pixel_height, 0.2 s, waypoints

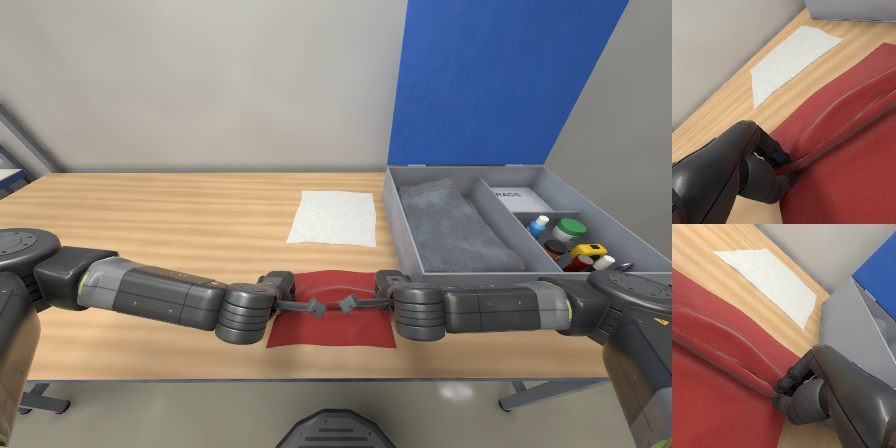R 108 511 263, 0 100 3, 2 -3 100, 0, tips 15 37 124, 21 49 125, 4 50 126, -13 47 122, -28 49 110. L -114 512 260, 1 100 3, -2 3 -100, 0, tips 16 -36 124, 21 -51 126, 4 -49 125, -13 -47 122, -28 -49 109. Base. Head 0 38. Camera 527, 0 69 72, 100 0 0

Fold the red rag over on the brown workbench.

R379302013500500500500t508548469i496472484m501485492r500500500l500500500 L288302015t500490496i500506497m500502499r500500500l500500500 B500500500 E500500
